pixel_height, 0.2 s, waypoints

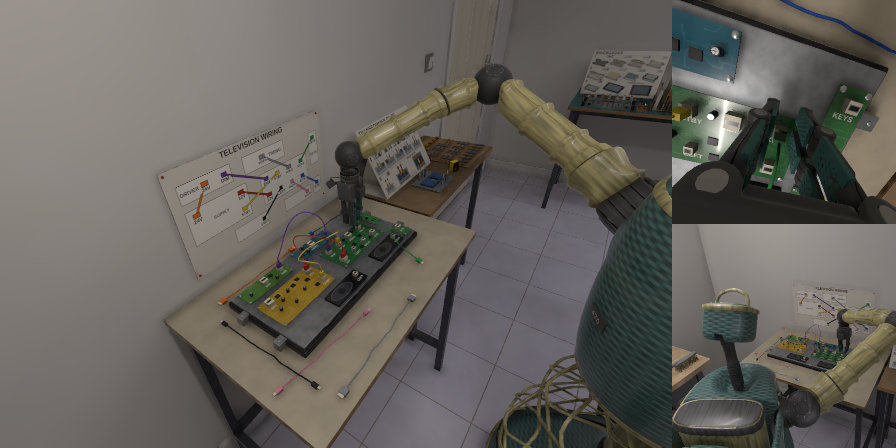R 13 644 1000, 1 100 0, 60 -1 80, 23. Base. Camera 718, -4 55 83, 100 7 0

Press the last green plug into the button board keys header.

R351216074500500500500 B500500500
